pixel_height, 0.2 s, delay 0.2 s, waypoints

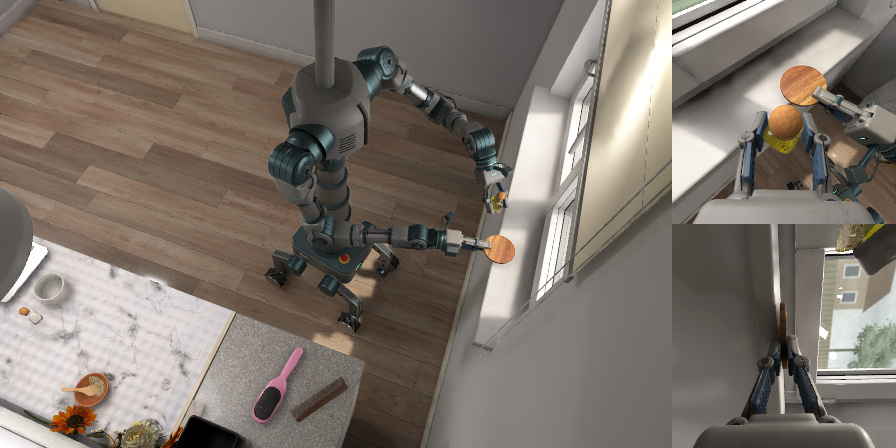R 476 1370 682, 99 1 -15, 1 -100 0, 6. L 510 1296 787, 32 66 -68, -91 -1 -42, 42. Base. Camera 1510, 0 87 49, 100 0 0

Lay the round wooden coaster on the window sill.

R485246138500500500494 L496205214500500500490 B500500501
